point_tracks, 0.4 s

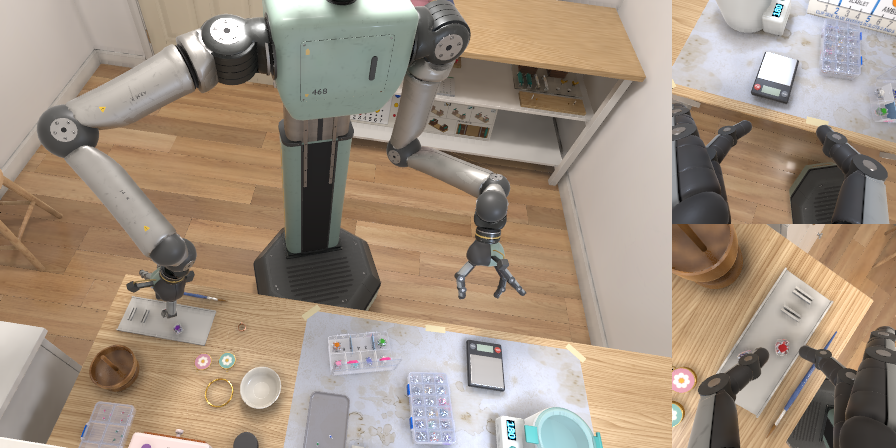R -453 207 1145, -43 59 68, -47 -79 39, 34, tips 0 -27 145, 23 98 133, 0 25 146, -23 102 129. L 375 178 1141, -2 95 31, -100 1 -9, 75, tips 0 48 145, 23 -102 130, 0 -45 146, -23 -102 130. Base. Camera 1159, 7 -57 -82
0: (169.1, 279.1, 1.063)
1: (164.5, 311.4, 1.135)
2: (158.1, 293.5, 1.156)
3: (0.000, -0.027, 0.145)
4: (0.023, 0.098, 0.133)
5: (0.000, 0.025, 0.146)
6: (-0.023, 0.102, 0.129)
10: (484.9, 248.7, 1.103)
11: (461.4, 292.2, 1.136)
12: (496.9, 291.2, 1.145)
13: (0.000, 0.048, 0.145)
14: (0.023, -0.102, 0.130)
15: (0.000, -0.045, 0.146)
16: (-0.023, -0.102, 0.130)
base: (0.000, 0.000, 0.000)

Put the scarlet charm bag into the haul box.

0: (171.3, 284.1, 1.086)
1: (166.6, 315.4, 1.157)
2: (160.3, 297.9, 1.178)
4: (0.023, 0.101, 0.130)
10: (485.2, 249.0, 1.103)
11: (461.7, 292.5, 1.136)
12: (497.0, 291.5, 1.145)
13: (0.000, 0.047, 0.145)
14: (0.023, -0.103, 0.129)
16: (-0.023, -0.103, 0.129)
